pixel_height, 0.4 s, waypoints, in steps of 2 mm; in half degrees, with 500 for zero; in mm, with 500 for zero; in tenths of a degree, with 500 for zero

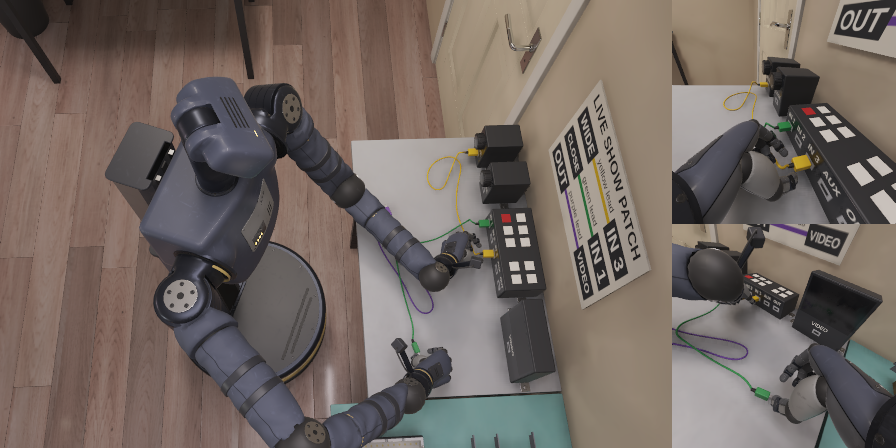R 259 1453 250, -13 93 35, 94 0 34, 12, tips 15 28 124, 15 65 125, 7 44 74, -10 40 66, -21 39 60. L 425 1480 526, 71 70 2, 1 2 -100, 15, tips 15 -25 124, 15 -68 125, 7 -43 74, -10 -41 66, -21 -39 59. Base. Camera 2322, 3 93 38, 100 -3 0

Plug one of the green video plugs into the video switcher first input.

R423353434500500500499t500500500i500500500m500500500r500500500l500500500 L478252420500500500499t500500500i500500500m500500499r500500500l500500499
